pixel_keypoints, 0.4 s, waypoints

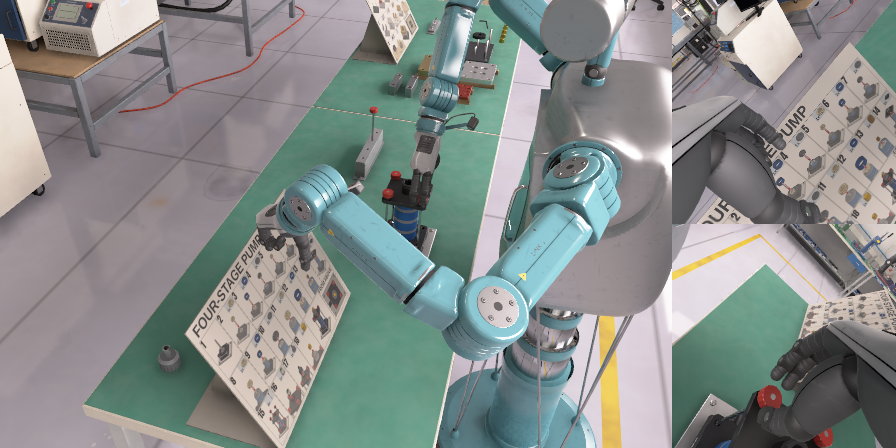R 196 -67 1364, -1 79 61, -40 56 -73, 29, tips 15 25 124, 24 69 125, 6 69 125. L -85 51 1031, 8 71 70, 79 38 -48, 44, tips 15 -6 124, 15 -87 125, 6 -44 74. Base. Camera 1783, 0 -79 -62

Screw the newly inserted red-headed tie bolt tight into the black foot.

R590386500584445501586463499t499500500i500500500m500500500 L439466500463553501437532499t500500500i500500500m500500500 B500500500
